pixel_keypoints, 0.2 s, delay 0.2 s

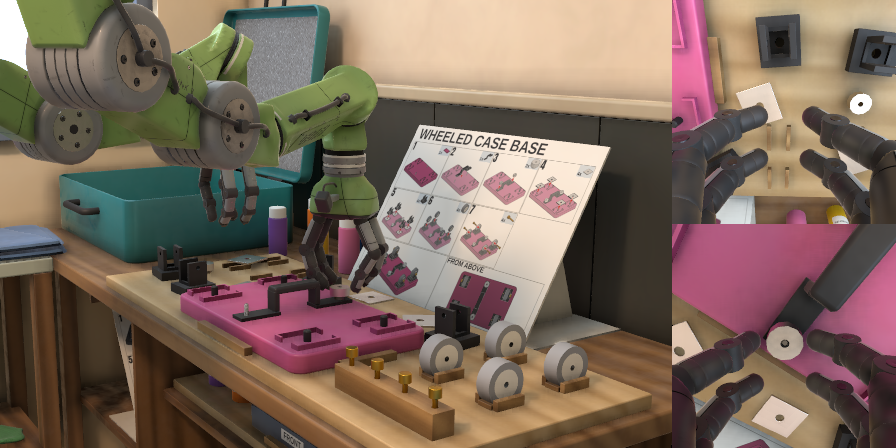R 11 77 1349, 0 98 19, -94 -7 33, 32, tips 19 -24 147, 18 24 146, -18 25 147, -18 -24 147. L -171 -16 1516, 0 98 19, -54 -16 83, 24, tips 19 20 146, 18 -20 147, -18 -20 147, -18 21 147. Base. Camera 404, 0 -98 -19

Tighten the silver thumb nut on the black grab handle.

R508428496526556495489550498i500500500m500500500r500500500 L391372500385481501400487499t500500500i500499499m500500500r500500500 B500500500
